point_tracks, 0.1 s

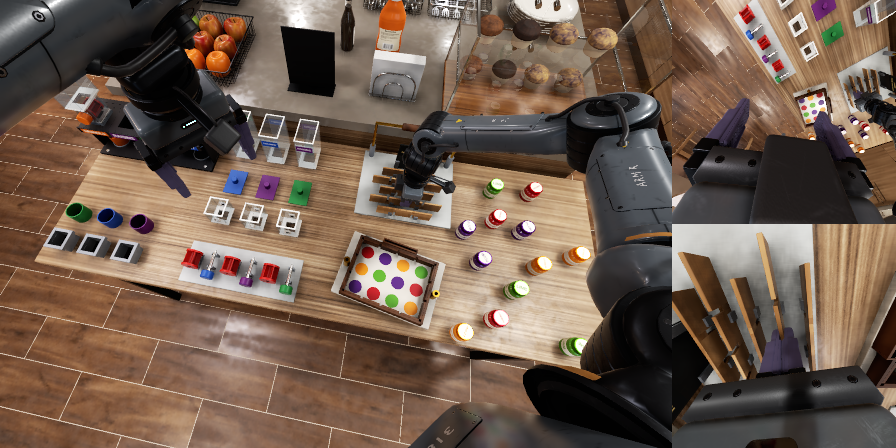R 206 -68 912, 0 41 91, -18 90 -40, 4. L -170 -81 431, 0 40 91, 80 -55 24, 94. Base. Camera 1605, 0 -40 -91
0: (413.9, 178.4, 0.802)
1: (404.8, 196.6, 0.917)
2: (404.1, 203.7, 0.907)
10: (172.4, 99.1, 0.321)
11: (249.0, 145.3, 0.445)
12: (176.3, 186.4, 0.417)
base: (0.000, 0.000, 0.000)

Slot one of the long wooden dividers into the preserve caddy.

0: (416.2, 173.3, 0.780)
1: (406.5, 193.2, 0.894)
2: (405.8, 199.3, 0.886)
10: (172.3, 99.0, 0.321)
11: (249.0, 145.3, 0.445)
12: (176.3, 186.3, 0.417)
